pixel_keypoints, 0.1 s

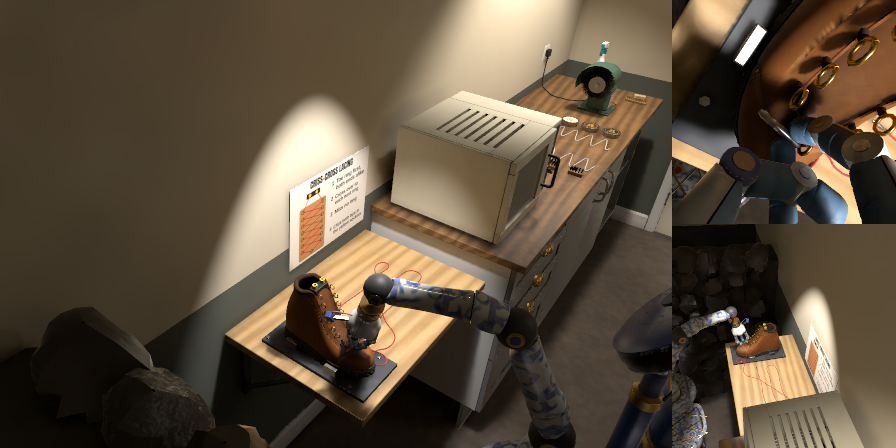R 48 324 1586, -21 68 70, 50 -55 68, 17, tips 0 28 101, 9 8 148, -9 4 147. Base. Camera 2038, 5 -84 -54

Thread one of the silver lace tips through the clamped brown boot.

R528640501516682504519675497t500500498i495492495m510498496 B500500500
